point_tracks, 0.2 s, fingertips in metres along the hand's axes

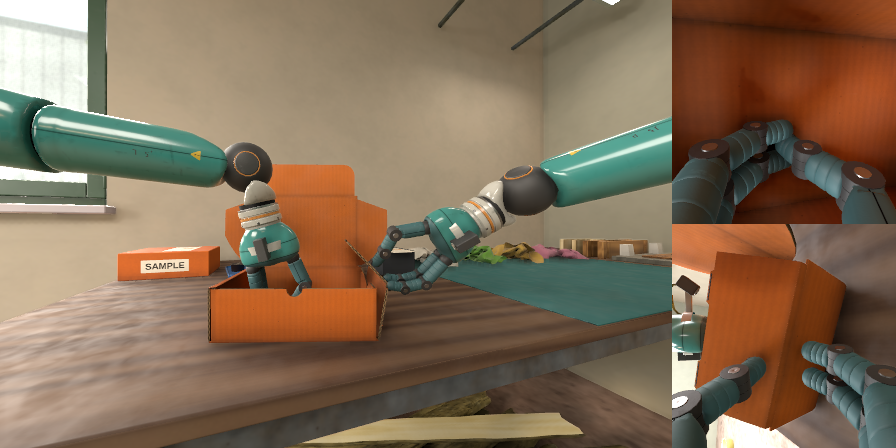R 84 76 369, -83 53 16, 55 79 27, 27, tips 0 -23 146, 12 22 147, -12 22 147. L -77 143 363, 23 96 14, 97 -23 -1, 0, tips 0 2 143, 12 -2 144, -12 1 143. Base. Head 0 0. Camera 159, 0 -100 0
0: (452.8, 230.8, 0.350)
1: (378.8, 258.2, 0.363)
2: (392.9, 279.3, 0.375)
3 thumb: (0.000, -0.023, 0.146)
4 index: (0.012, 0.022, 0.147)
5 middle: (-0.012, 0.022, 0.147)
10: (267.2, 240.9, 0.346)
11: (293.4, 309.9, 0.363)
12: (281.4, 312.7, 0.363)
13 thumb: (0.000, 0.002, 0.143)
14 index: (0.012, -0.002, 0.144)
15 middle: (-0.012, 0.001, 0.143)
base: (0.000, 0.000, 0.000)
head: (0.002, -0.001)

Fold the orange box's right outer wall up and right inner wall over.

0: (439.0, 231.3, 0.351)
1: (365.5, 258.5, 0.363)
2: (380.5, 280.0, 0.376)
3 thumb: (0.000, -0.024, 0.146)
4 index: (0.012, 0.023, 0.147)
5 middle: (-0.012, 0.023, 0.147)
10: (267.4, 251.5, 0.346)
11: (292.4, 320.7, 0.362)
12: (280.3, 323.3, 0.362)
13 thumb: (0.000, -0.015, 0.133)
14 index: (0.012, 0.010, 0.138)
15 middle: (-0.012, 0.013, 0.138)
